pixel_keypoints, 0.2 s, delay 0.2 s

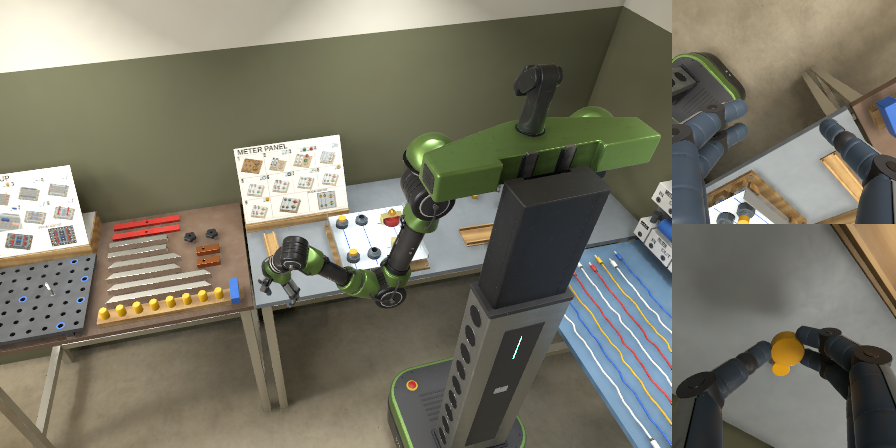R 663 -157 2089, 3 73 68, -48 61 -63, 21, tips 0 -18 144, 12 19 146, -12 20 146. L -172 222 1562, 2 74 68, -89 -30 35, 64, tips 0 41 145, 12 -40 146, -12 -40 146. Base. Camera 1423, -2 -73 -68

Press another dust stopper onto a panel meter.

R627400507623433505622438508t500514495i500489496m500485495 L440567500431598501456614499t500500500i500500500m500500500 B500500500
